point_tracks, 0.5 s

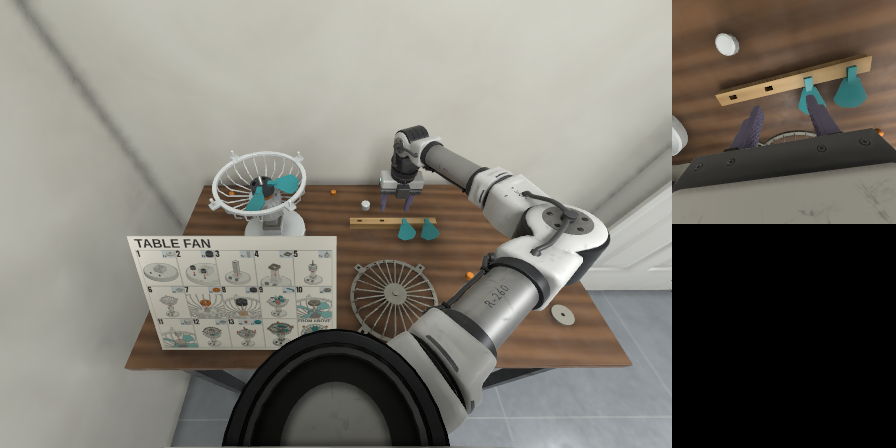R 176 -52 797, -1 63 78, 100 1 0, 60. Base. Head 0 52. Camera 696, 0 -62 -78
0: (401.6, 174.8, 0.704)
1: (380.3, 205.4, 0.797)
2: (406.9, 205.8, 0.797)
base: (0.000, 0.000, 0.000)
head: (-0.001, 0.900)

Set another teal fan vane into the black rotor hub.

0: (414.8, 184.3, 0.738)
1: (393.2, 212.3, 0.832)
2: (418.7, 212.6, 0.831)
head: (-0.003, 0.898)
